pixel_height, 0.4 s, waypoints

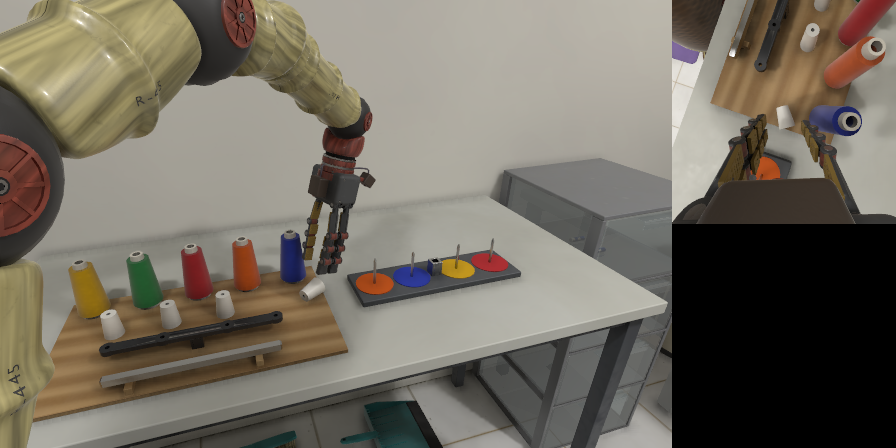R -46 411 709, -23 96 -16, -60 -1 80, 55. Camera 506, -1 43 90, 100 2 0

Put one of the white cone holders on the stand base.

R307261095531488462499
